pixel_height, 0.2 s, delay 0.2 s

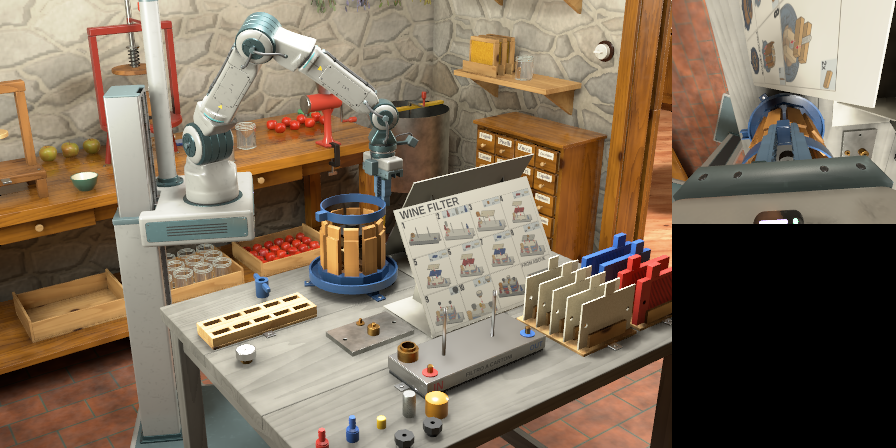R 103 680 1876, -1 100 -1, 54 -1 -84, 18. Base. Camera 882, -1 37 93, 100 2 0

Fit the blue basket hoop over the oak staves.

R381210172499500501482
